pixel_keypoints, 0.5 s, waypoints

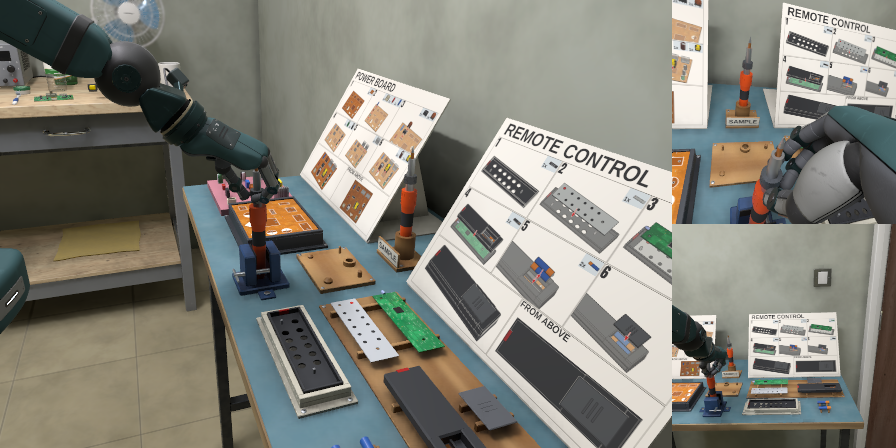R -124 -46 785, 7 65 76, 97 12 -20, 12, tips 13 34 123, 25 66 126, 6 55 121. Base. Camera 431, 2 -92 -40

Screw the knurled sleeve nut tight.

R401350502403444502434448498t502490502i500503500m501516504 B500500501
